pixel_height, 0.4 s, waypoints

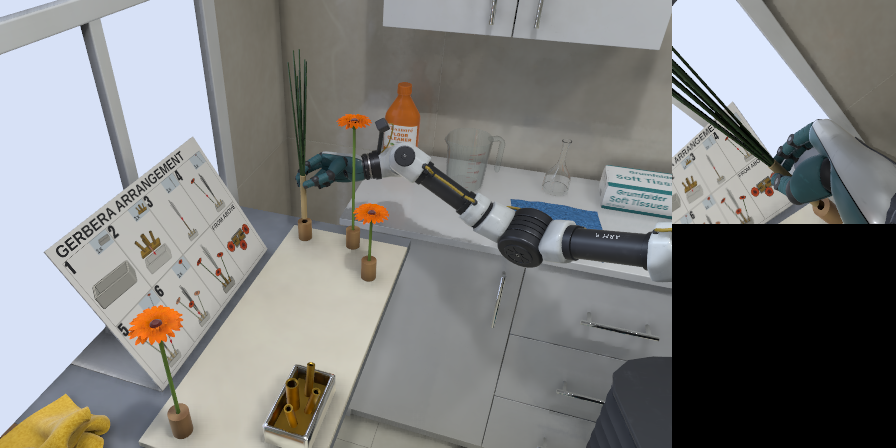R -71 599 1035, -74 20 -64, -65 0 76, 7, tips 15 36 124, 23 58 126, 6 58 125, -10 43 56, -22 42 51. Base. Camera 759, 0 57 82, 100 0 0

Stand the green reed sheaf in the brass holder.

R305161202501500499493t502517494i499492497m500492497r500501500l501499500 B500500500
